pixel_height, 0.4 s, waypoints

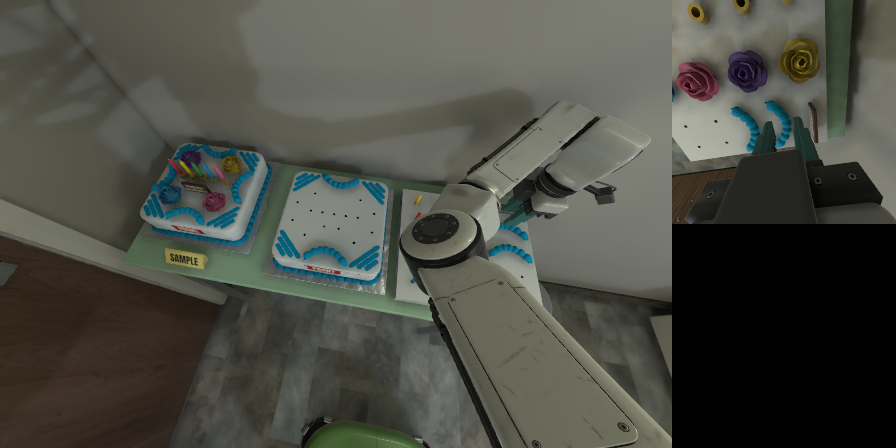R 427 515 277, 0 100 0, 17 0 99, 28. Base. Head 10 64. Camera 580, 0 90 44, 100 0 0

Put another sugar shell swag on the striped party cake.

R516219047500500501500 B500500500
